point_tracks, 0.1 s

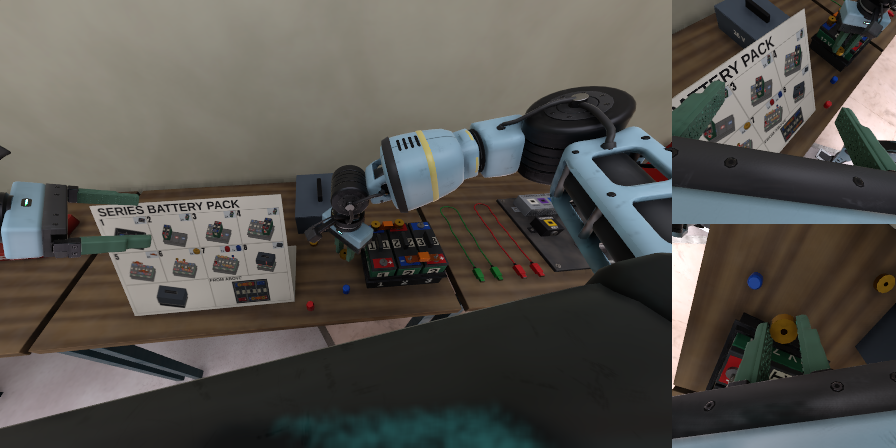R 23 72 574, -1 65 76, -72 -53 44, 25. L -339 -9 378, 64 -1 77, 62 60 -51, 110. Base. Camera 613, 0 -66 -75
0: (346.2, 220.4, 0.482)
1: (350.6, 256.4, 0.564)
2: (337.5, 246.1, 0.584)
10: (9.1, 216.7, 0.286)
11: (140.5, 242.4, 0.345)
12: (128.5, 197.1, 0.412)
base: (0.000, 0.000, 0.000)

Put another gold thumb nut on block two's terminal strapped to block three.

0: (365.8, 212.7, 0.462)
1: (363.9, 248.4, 0.549)
2: (357.3, 243.5, 0.558)
10: (8.1, 216.6, 0.286)
11: (140.0, 242.3, 0.344)
12: (127.9, 197.0, 0.411)
